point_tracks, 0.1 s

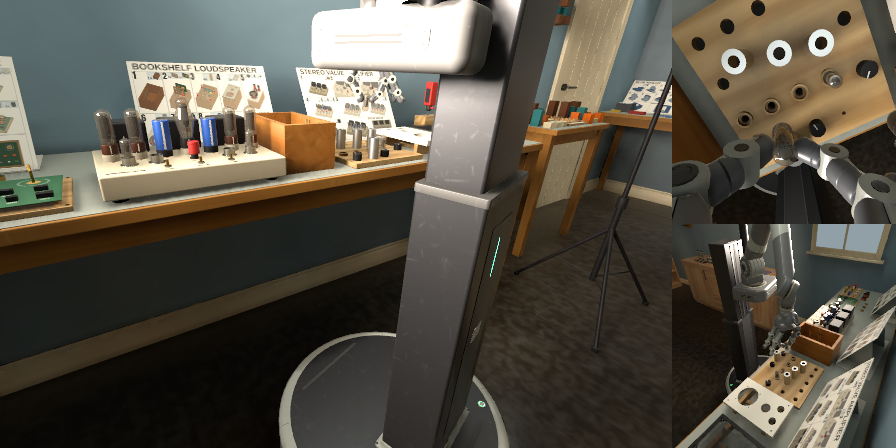R 95 -398 1083, -4 91 41, 100 0 9, 14, tips 0 -19 175, 30 94 176, 0 18 178, -30 102 174. Base. Camera 1086, 4 -91 -41
0: (368.7, 51.6, 1.034)
1: (360.3, 94.5, 1.082)
2: (371.1, 94.8, 1.085)
3: (0.000, -0.019, 0.175)
4: (0.030, 0.094, 0.176)
5: (0.000, 0.018, 0.178)
6: (-0.030, 0.102, 0.174)
base: (0.000, 0.000, 0.000)

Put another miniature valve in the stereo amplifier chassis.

0: (352.8, 46.7, 1.004)
1: (347.8, 91.2, 1.048)
2: (353.7, 91.2, 1.056)
3: (0.000, 0.000, 0.166)
4: (0.030, 0.094, 0.177)
5: (0.000, -0.013, 0.163)
6: (-0.030, 0.107, 0.170)
